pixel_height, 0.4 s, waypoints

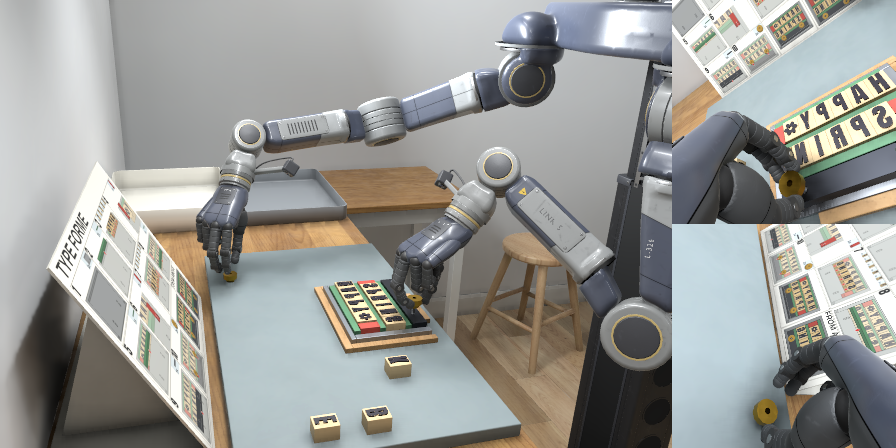R -186 459 1028, -2 100 -6, -27 -7 -96, 36, tips 15 22 124, 24 72 125, 6 73 126, -10 40 66, -22 39 60. L 137 443 870, -6 100 -2, 91 6 42, 17, tips 14 -28 125, 24 -60 126, 6 -60 125, -10 -43 56, -22 -42 51. Base. Camera 518, 1 35 94, 100 -3 0

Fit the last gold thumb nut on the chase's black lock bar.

R229270039500500500499t500500500i500500500m500500500r500500500l500500500 L413300068499500500485t502486497i498510497m500503499r500500500l500500500 B500500500
